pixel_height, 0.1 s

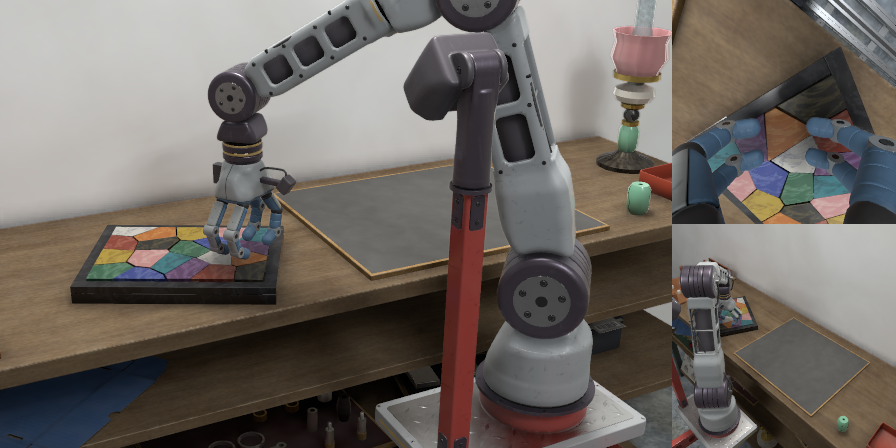R -135 574 1290, 1 100 -1, -49 0 -87, 45, tips 19 -30 131, 18 30 131, -18 30 131, -18 -30 131. Camera 620, 0 38 93, 100 -1 0

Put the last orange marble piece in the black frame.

R245245052500500500501t500500500i500499500m500499500r500500500
